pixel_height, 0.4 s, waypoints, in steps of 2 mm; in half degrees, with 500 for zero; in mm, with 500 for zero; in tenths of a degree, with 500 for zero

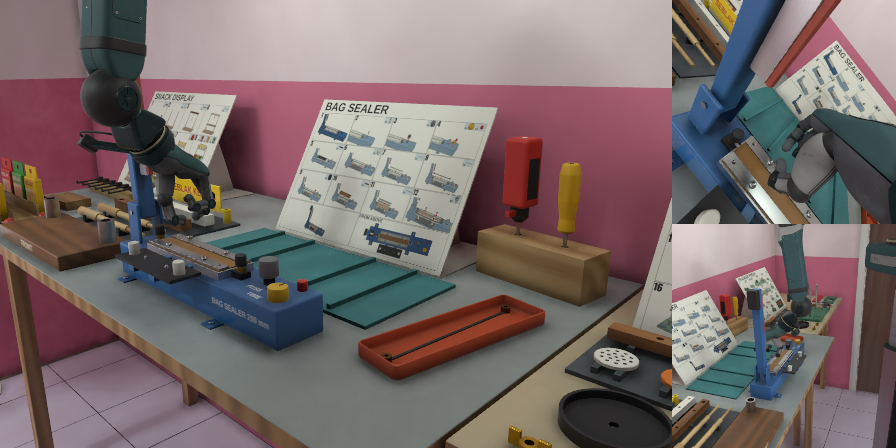R -231 241 888, 6 100 1, 56 -4 83, 6, tips 18 32 106, 18 62 108, 6 43 74. Base. Camera 1138, 0 26 96, 100 1 0

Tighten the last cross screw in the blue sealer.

R191235439500500500501t500500500i500500500m500501500 B500500500
